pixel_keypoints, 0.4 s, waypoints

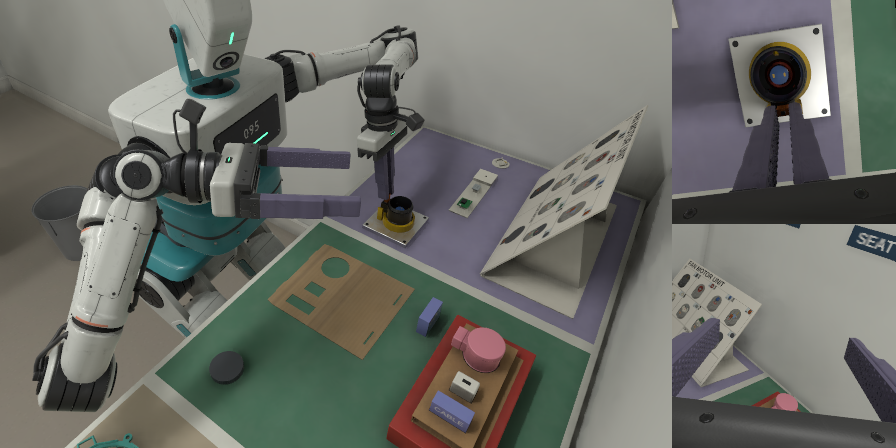R 13 -57 602, 100 2 9, 6 52 -85, 128. L 115 -75 1036, 11 78 62, -58 56 -60, 12. Base. Camera 1531, 1 -74 -68

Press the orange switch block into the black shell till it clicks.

R418430500 L546383503546456505551447501 B500500500
